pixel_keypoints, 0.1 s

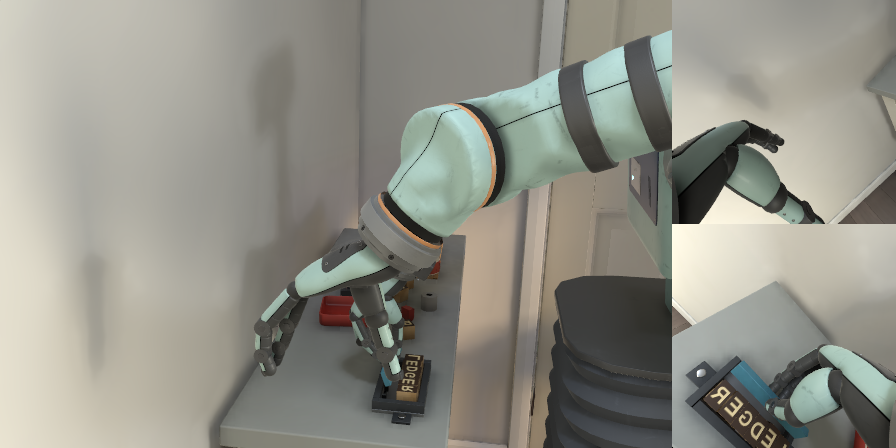R 69 175 1021, 32 93 21, -93 26 27, 3, tips 13 29 104, 20 45 105, 5 45 105. L -3 112 606, 0 96 29, 98 6 -19, 81, tips 13 10 103, 18 -89 104, 3 -90 105. Base. Camera 513, 0 -96 -28

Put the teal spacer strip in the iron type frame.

R524573500557690501544694500t501511496i498494498m500495498 L495493500557714500436697500 B500500500
